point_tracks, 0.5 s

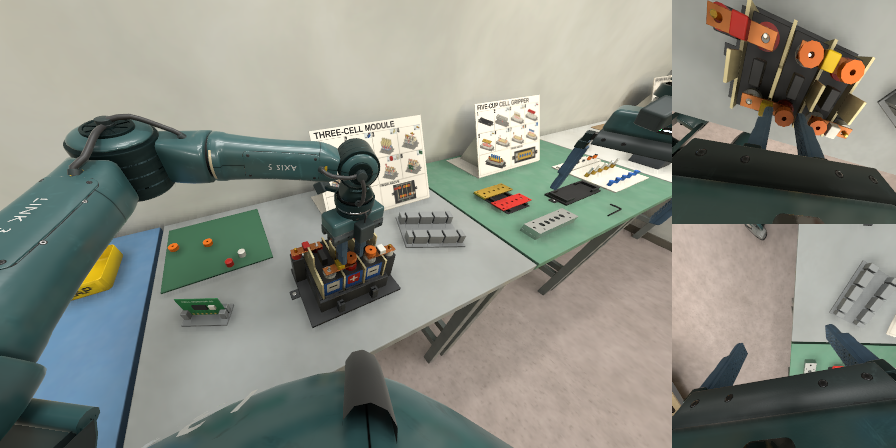R 427 -43 356, 1 76 65, -63 -51 59, 110. L 32 65 481, 0 76 66, 85 -34 40, 31. Base. Camera 498, 0 -75 -66
0: (679.3, 114.7, 0.278)
1: (665.4, 215.7, 0.317)
2: (554.6, 179.8, 0.394)
10: (352.6, 208.5, 0.403)
11: (359.4, 248.4, 0.492)
12: (339.7, 257.9, 0.471)
base: (0.000, 0.000, 0.000)

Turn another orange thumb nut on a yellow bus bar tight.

0: (679.6, 114.6, 0.277)
1: (665.6, 215.7, 0.317)
2: (554.7, 179.7, 0.394)
10: (352.7, 208.4, 0.402)
11: (355.5, 248.7, 0.490)
12: (344.1, 257.4, 0.472)
